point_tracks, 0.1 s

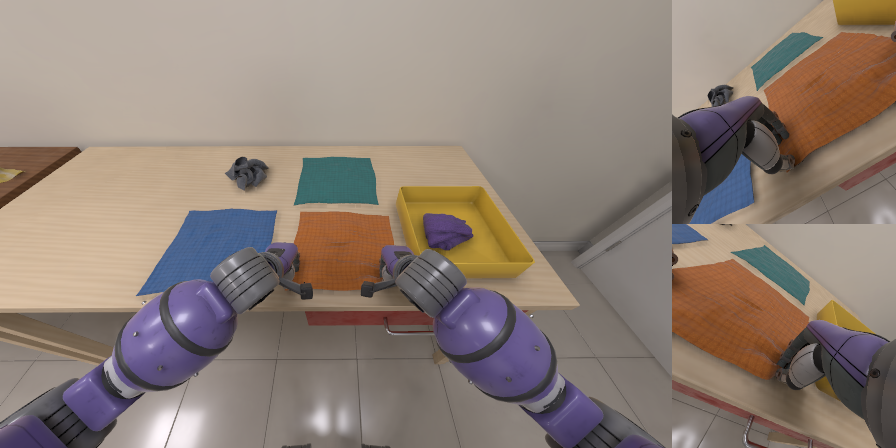R 116 129 524, -1 66 75, 5 -75 66, 0, tips 17 43 122, 21 57 125, 4 56 124, -13 53 122. L -104 123 529, 0 64 77, -5 77 -64, 27, tips 15 -27 124, 21 -69 125, 4 -69 125, -12 -66 122. Base. Head 0 48. Camera 1291, 0 -67 -74
0: (395.7, 249.0, 0.434)
1: (385.2, 282.3, 0.517)
2: (384.3, 274.5, 0.530)
3: (0.017, 0.043, 0.122)
4: (0.021, 0.057, 0.125)
5: (0.004, 0.056, 0.124)
6: (-0.013, 0.053, 0.122)
10: (281.4, 246.7, 0.437)
11: (289.1, 284.6, 0.514)
12: (292.6, 266.4, 0.544)
13: (0.015, -0.027, 0.124)
14: (0.021, -0.069, 0.125)
15: (0.004, -0.069, 0.125)
16: (-0.012, -0.066, 0.122)
base: (0.000, 0.000, 0.000)
head: (0.002, 0.837)

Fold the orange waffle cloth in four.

0: (395.6, 249.4, 0.435)
1: (385.1, 282.7, 0.519)
2: (384.3, 274.9, 0.532)
3: (0.016, 0.050, 0.119)
4: (0.021, 0.051, 0.123)
5: (0.004, 0.054, 0.123)
10: (281.8, 247.5, 0.440)
11: (289.6, 284.1, 0.519)
12: (292.8, 267.7, 0.546)
13: (0.016, -0.031, 0.123)
14: (0.021, -0.066, 0.125)
15: (0.004, -0.067, 0.125)
16: (-0.012, -0.064, 0.122)
